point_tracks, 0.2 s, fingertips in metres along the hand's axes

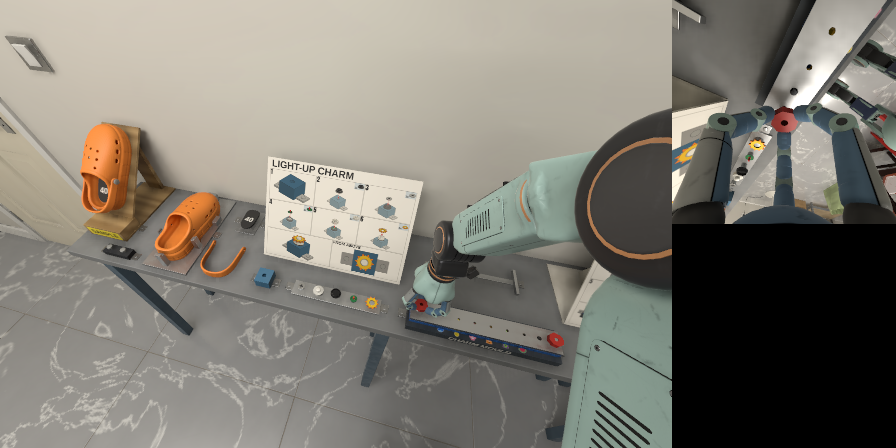R 211 197 695, -4 66 75, -28 72 -64, 25, tips 0 -21 146, 18 10 146, -18 10 146. Base. Camera 730, 0 -65 -76
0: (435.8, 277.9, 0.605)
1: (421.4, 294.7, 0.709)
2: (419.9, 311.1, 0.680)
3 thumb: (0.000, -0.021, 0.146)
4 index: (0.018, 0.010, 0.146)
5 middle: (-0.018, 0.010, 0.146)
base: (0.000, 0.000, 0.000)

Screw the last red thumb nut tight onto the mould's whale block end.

0: (435.1, 279.1, 0.608)
1: (420.7, 298.1, 0.708)
2: (419.7, 309.2, 0.689)
3 thumb: (0.000, -0.012, 0.143)
4 index: (0.005, 0.003, 0.140)
5 middle: (-0.005, 0.004, 0.140)
